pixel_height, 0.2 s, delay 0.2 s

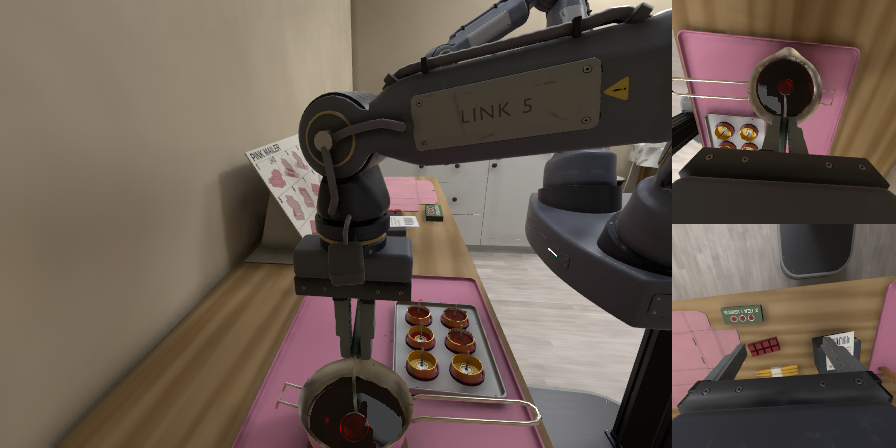R 259 145 904, 0 100 0, -20 0 -98, 110. L 11 250 298, 0 100 1, -98 0 18, 11. Base. Camera 361, -2 35 94, 100 5 0

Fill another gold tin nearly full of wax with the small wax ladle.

R434153216500500500500 L356318141496500501489 B500500500
